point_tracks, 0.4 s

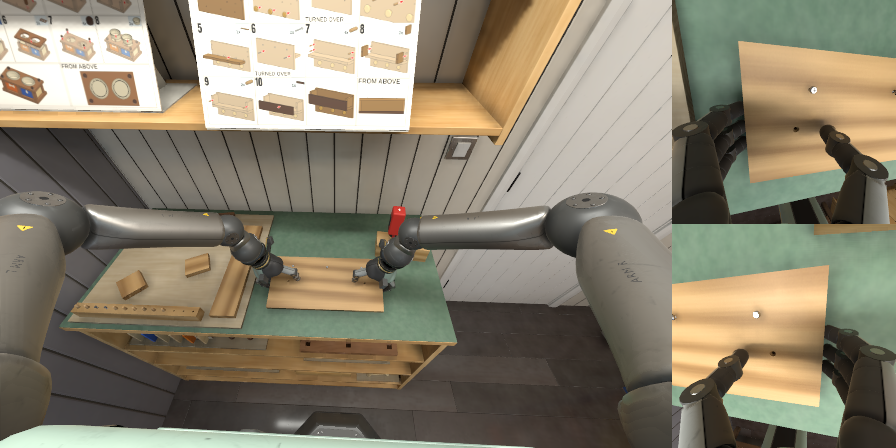R 114 190 820, -20 51 84, 98 14 15, 84, tips 0 -51 145, 23 50 147, 0 50 147, -23 50 147. L -182 183 829, 23 53 82, 97 -9 -21, 84, tips 0 52 145, 23 -50 147, 0 -50 147, -23 -50 146. Base. Head 2 47. Camera 1642, 0 -68 -73
0: (381.9, 266.7, 0.720)
1: (354.0, 278.0, 0.813)
2: (383.7, 281.3, 0.828)
3: (0.000, -0.051, 0.145)
4: (0.023, 0.050, 0.147)
5: (0.000, 0.050, 0.147)
6: (-0.023, 0.050, 0.147)
10: (265.1, 263.3, 0.731)
11: (295.8, 276.5, 0.818)
12: (267.3, 277.7, 0.840)
13: (0.000, 0.052, 0.145)
14: (0.023, -0.050, 0.147)
15: (0.000, -0.050, 0.147)
16: (-0.023, -0.050, 0.146)
base: (0.000, 0.000, 0.000)
head: (0.040, 0.820)

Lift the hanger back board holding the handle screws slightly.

0: (376.0, 265.3, 0.719)
1: (350.0, 276.7, 0.811)
2: (375.2, 279.6, 0.826)
4: (0.023, 0.033, 0.146)
5: (0.000, 0.031, 0.146)
6: (-0.023, 0.031, 0.146)
10: (267.3, 261.9, 0.729)
11: (296.6, 275.3, 0.816)
12: (272.6, 276.4, 0.837)
14: (0.023, -0.031, 0.146)
15: (0.000, -0.032, 0.146)
16: (-0.023, -0.033, 0.146)
head: (0.038, 0.820)
